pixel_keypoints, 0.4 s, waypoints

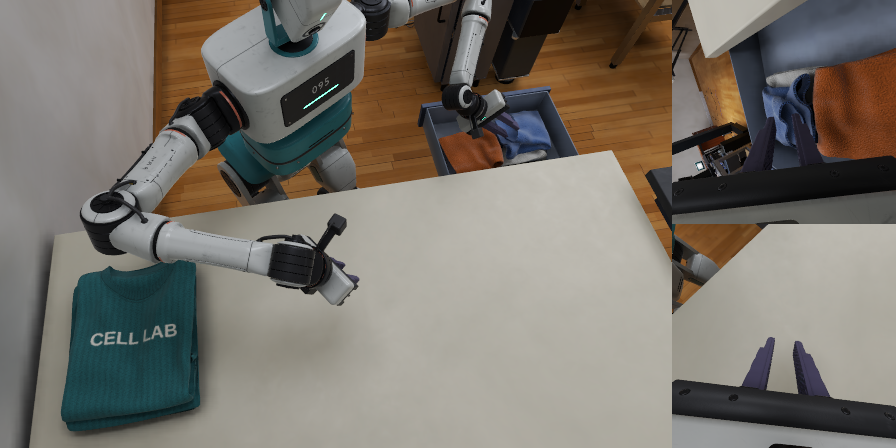R 19 100 939, 33 16 93, 68 65 -35, 30. L 500 -274 1361, 75 18 64, -64 45 62, 26. Base. Camera 1871, -2 -46 -89

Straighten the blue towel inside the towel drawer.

R488568500 L658339521675364518688351518 B500500500
